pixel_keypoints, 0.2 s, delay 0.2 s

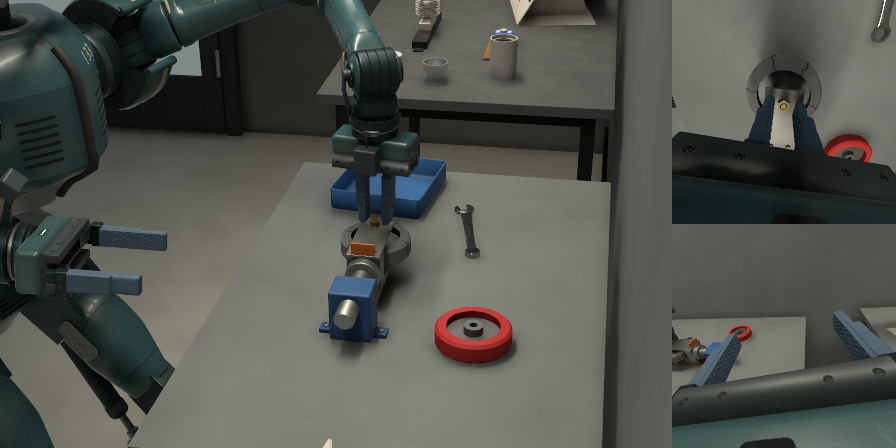R -204 40 1169, 100 7 -5, -7 35 -94, 110. L 56 -15 1556, 2 89 46, 93 15 -33, 23. Base. Camera 804, -3 -89 -46

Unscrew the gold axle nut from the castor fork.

R197541500 L537366501544493494532474508 B500500500
